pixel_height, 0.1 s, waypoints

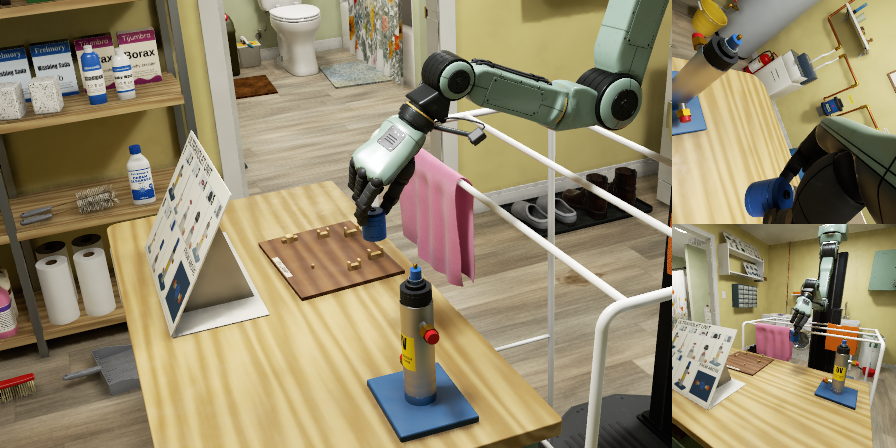R 19 585 1308, -27 92 27, -72 0 -70, 20, tips 20 29 148, 20 82 150, 9 54 76, -14 52 67. Camera 830, -3 42 91, 100 8 0

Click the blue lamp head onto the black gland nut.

R391213288499476499485t503531490i505468489m500500500r500499500
